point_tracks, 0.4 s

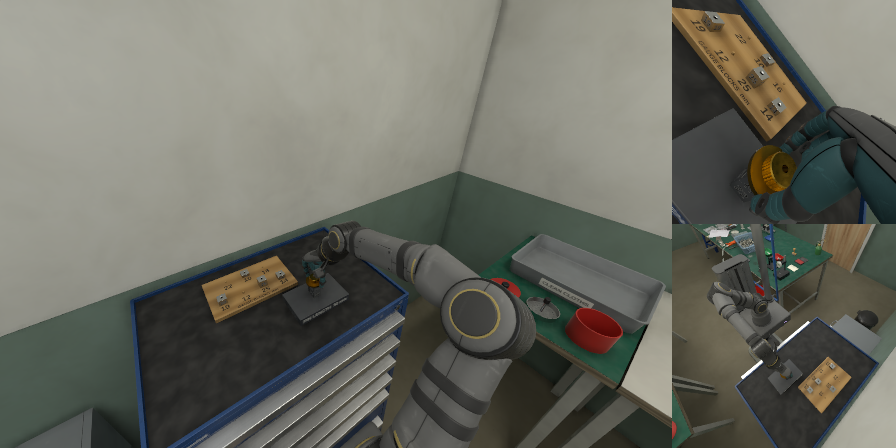R -60 154 735, 0 85 52, -70 -37 61, 29, tips 12 10 104, 13 65 105, 5 37 54. Base. Camera 604, 0 -85 -53
0: (311.2, 243.2, 0.672)
1: (319.1, 282.7, 0.720)
2: (307.7, 273.9, 0.750)
3: (0.012, 0.010, 0.104)
4: (0.013, 0.065, 0.105)
5: (0.005, 0.037, 0.054)
base: (0.000, 0.000, 0.000)

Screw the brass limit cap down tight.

0: (311.3, 243.5, 0.672)
1: (311.8, 282.7, 0.721)
2: (314.1, 274.3, 0.749)
3: (0.014, 0.026, 0.102)
4: (0.014, 0.052, 0.103)
5: (0.005, 0.038, 0.052)
